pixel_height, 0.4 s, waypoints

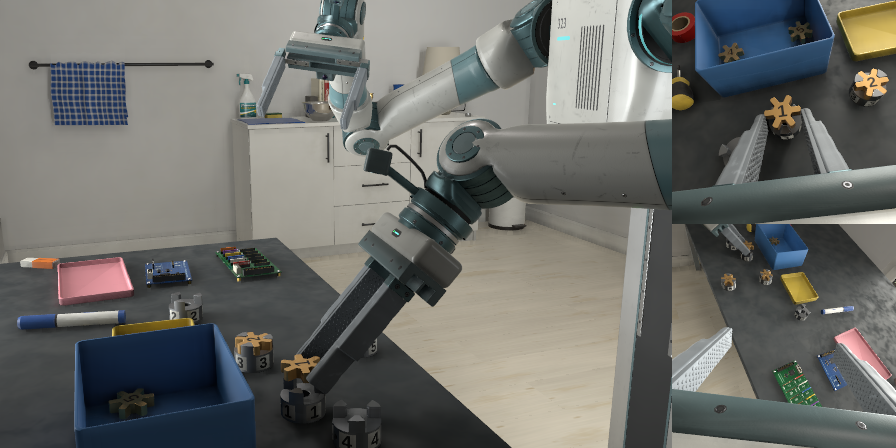R -53 83 1111, -26 66 -71, -97 -13 22, 128. L -20 296 625, -63 75 -17, -25 1 97, 43. Camera 345, 0 23 97, 100 0 0

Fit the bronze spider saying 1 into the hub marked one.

R302112262500500500500 L317374039500500500494
